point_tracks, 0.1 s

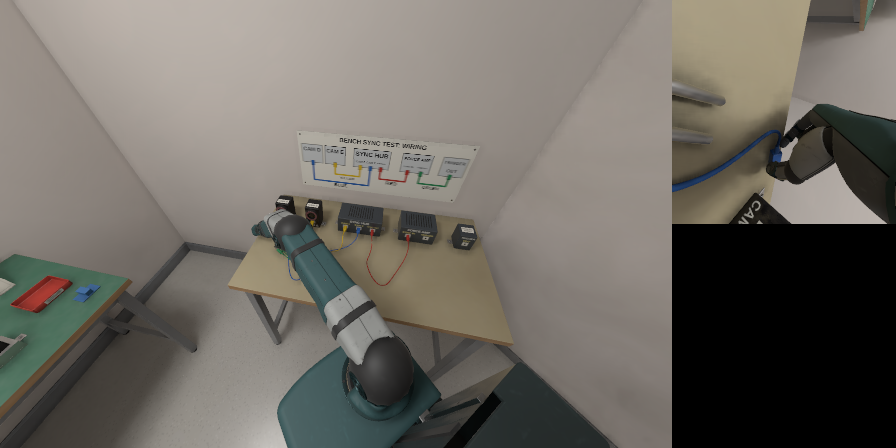R -340 20 1115, 17 -14 97, -97 15 19, 16, tips 15 25 124, 15 69 125, 7 43 71. Base. Head -32 44. Camera 810, 0 -71 -70
0: (254.1, 231.3, 0.998)
1: (269.9, 226.5, 1.111)
2: (263.4, 227.5, 1.118)
3: (0.015, 0.025, 0.124)
4: (0.015, 0.069, 0.125)
5: (0.007, 0.043, 0.071)
base: (0.000, 0.000, 0.000)
head: (-0.565, 0.776)

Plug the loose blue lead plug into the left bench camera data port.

0: (254.2, 231.6, 1.000)
1: (270.3, 226.8, 1.113)
2: (263.4, 227.9, 1.120)
3: (0.015, 0.026, 0.125)
4: (0.015, 0.073, 0.126)
5: (0.007, 0.043, 0.073)
